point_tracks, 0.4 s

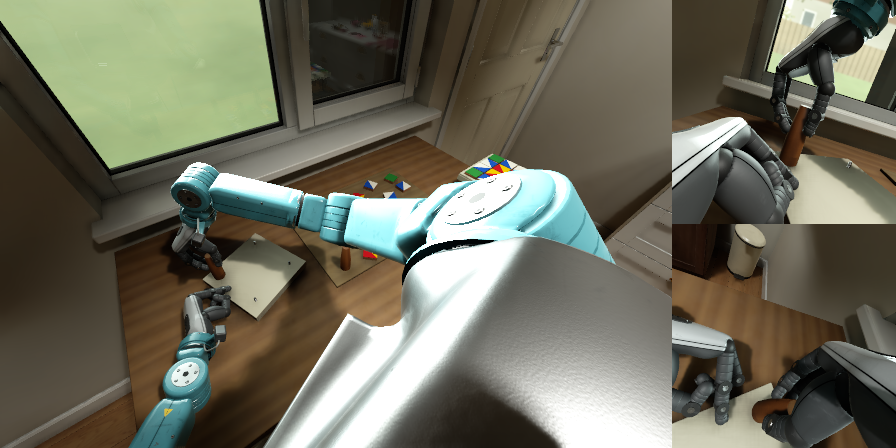R -294 93 629, 29 67 68, -96 17 23, 18, tips 16 31 124, 22 63 125, 4 66 125. L -262 160 638, 37 -27 89, 86 46 -22, 0, tips 21 -44 80, 17 -48 125, 6 -43 74. Base. Head -57 47. Camera 1383, 0 -69 -73
0: (175.2, 229.1, 0.547)
1: (217.5, 261.2, 0.624)
2: (203.8, 263.5, 0.633)
3: (0.016, 0.031, 0.124)
4: (0.022, 0.063, 0.125)
5: (0.004, 0.066, 0.125)
10: (182.0, 319.3, 0.531)
11: (229.2, 291.7, 0.636)
12: (222.8, 287.4, 0.640)
13: (0.021, -0.044, 0.080)
14: (0.017, -0.048, 0.125)
15: (0.006, -0.043, 0.074)
base: (0.000, 0.000, 0.000)
head: (-1.003, 0.813)

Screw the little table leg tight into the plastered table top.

0: (187.7, 219.2, 0.570)
1: (211.4, 264.2, 0.623)
2: (209.6, 259.4, 0.642)
3: (0.016, 0.041, 0.121)
4: (0.021, 0.058, 0.123)
5: (0.005, 0.059, 0.123)
10: (182.9, 321.4, 0.537)
11: (229.5, 294.5, 0.642)
12: (223.1, 290.3, 0.646)
13: (0.022, -0.045, 0.081)
14: (0.014, -0.058, 0.126)
base: (0.000, 0.000, -0.001)
